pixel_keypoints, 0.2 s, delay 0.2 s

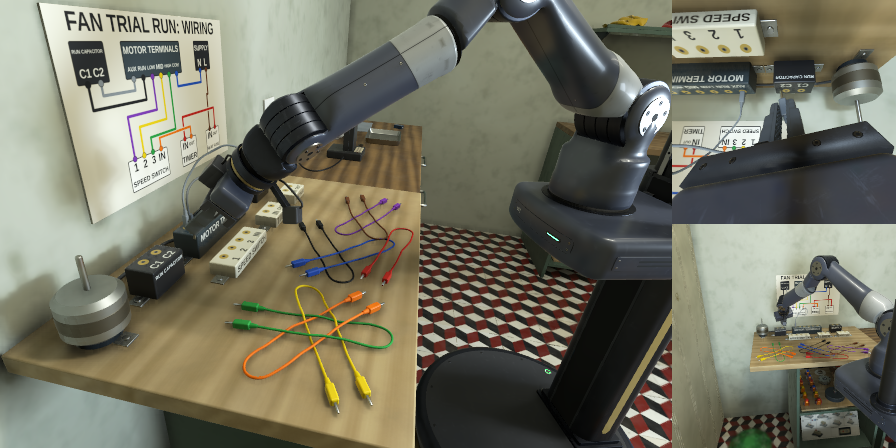R -213 -3 586, -72 52 45, -5 62 -79, 10. Base. Camera 388, 6 -89 -44

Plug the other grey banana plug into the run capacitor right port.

R378445561327496528319507530 B500500500
